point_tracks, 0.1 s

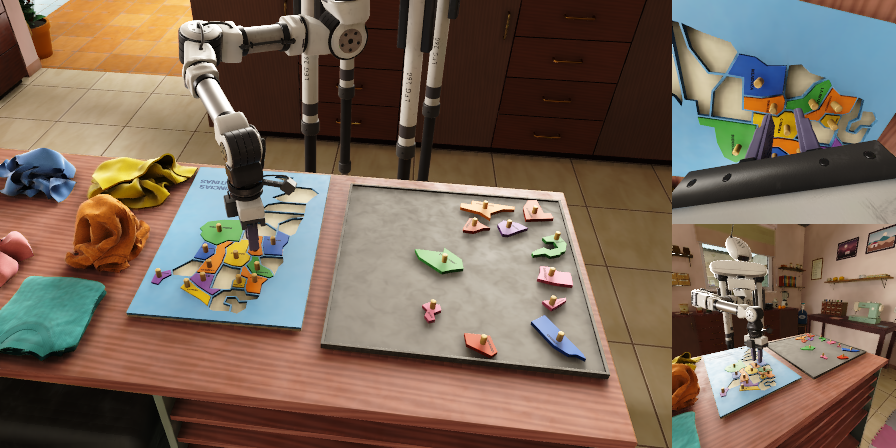R -176 31 1197, 0 77 64, 30 61 -74, 28. Base. Camera 1631, 1 -77 -64
0: (245.7, 191.6, 1.121)
1: (249.0, 230.7, 1.215)
2: (253.3, 245.1, 1.180)
base: (0.000, 0.000, 0.000)

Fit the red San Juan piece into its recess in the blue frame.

0: (276.4, 185.0, 1.125)
1: (279.3, 223.9, 1.220)
2: (281.1, 238.7, 1.184)
